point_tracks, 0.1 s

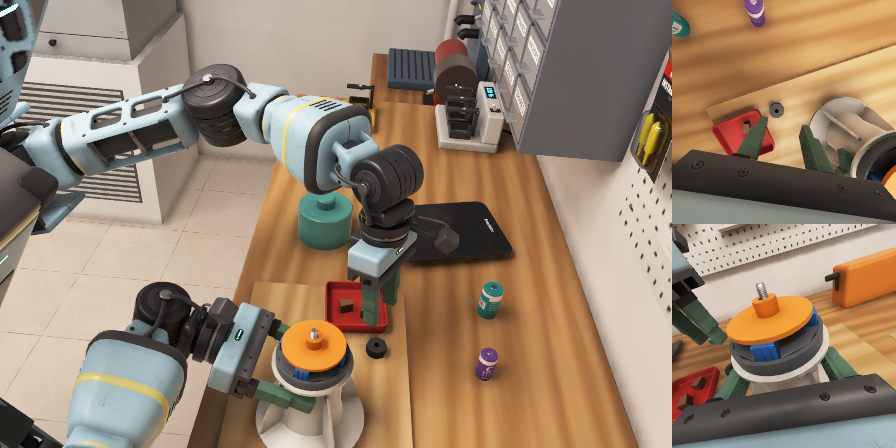R -31 196 772, 93 36 4, -20 60 -77, 79. L 64 119 857, 0 85 52, -55 44 -71, 45. Base. Camera 729, 5 -79 -61
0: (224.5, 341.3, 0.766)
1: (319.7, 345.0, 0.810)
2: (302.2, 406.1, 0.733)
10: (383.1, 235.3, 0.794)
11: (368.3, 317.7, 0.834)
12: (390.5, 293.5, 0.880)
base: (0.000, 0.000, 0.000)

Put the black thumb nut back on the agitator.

0: (224.4, 341.5, 0.767)
1: (318.9, 347.6, 0.807)
2: (303.1, 403.0, 0.737)
10: (387.7, 258.8, 0.811)
11: (370.2, 334.2, 0.860)
12: (388.7, 306.7, 0.906)
